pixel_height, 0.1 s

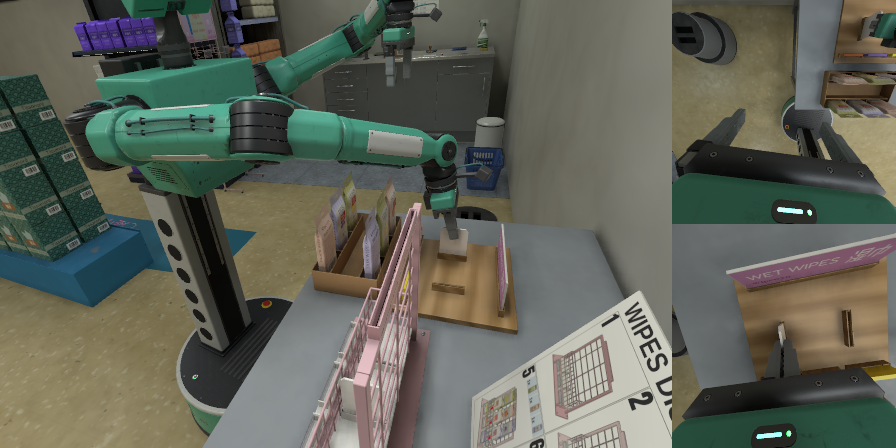R 235 470 712, 24 97 -8, -34 0 -94, 2. L 158 169 1044, 0 100 0, -49 0 -87, 110. Base. Camera 562, -5 51 86, 100 9 0

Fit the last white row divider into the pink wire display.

R453229098500500500498 L398077393500500500500 B500500500
